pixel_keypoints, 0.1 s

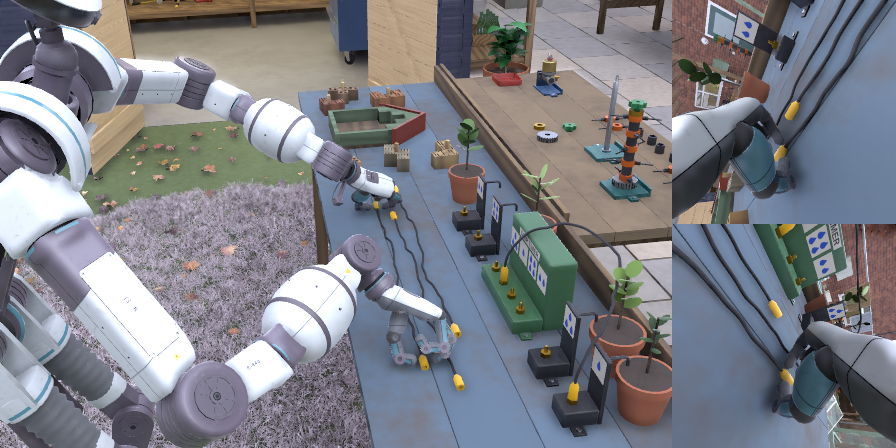R 176 280 1452, 11 99 -6, 99 -11 4, 14, tips 24 34 133, 26 83 135, 9 55 93. L 113 -47 2055, 2 48 88, -99 11 -3, 14, tips 24 -34 133, 26 -82 135, 8 -54 92. Base. Camera 954, -4 -88 -48

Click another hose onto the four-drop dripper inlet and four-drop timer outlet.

R580618500579710500594707500t500504500i501495500m500500499 L540440500534475500544474500t500496500i501505500m500501500 B500500500
